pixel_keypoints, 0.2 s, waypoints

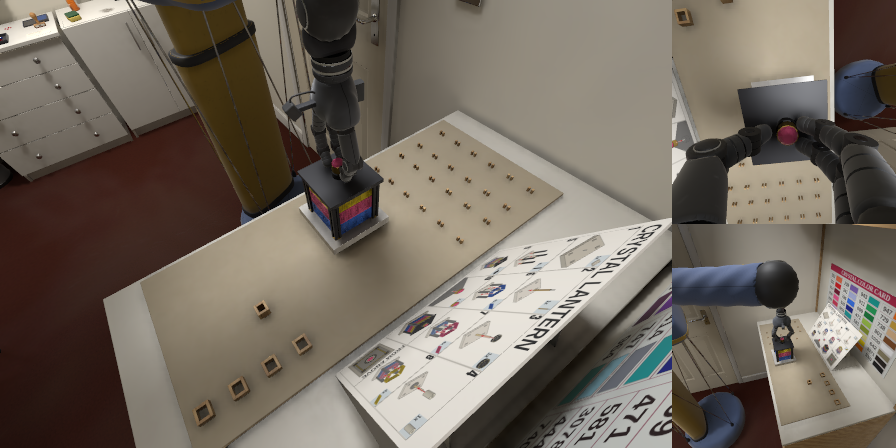R 7 -116 611, 7 61 79, -41 -71 58, 31, tips 0 -27 177, 15 26 178, -15 26 178. Base. Camera 1472, -7 -61 -79

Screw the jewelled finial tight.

R497326500514418503492400497t500500500i500500500m500500499 B500500500
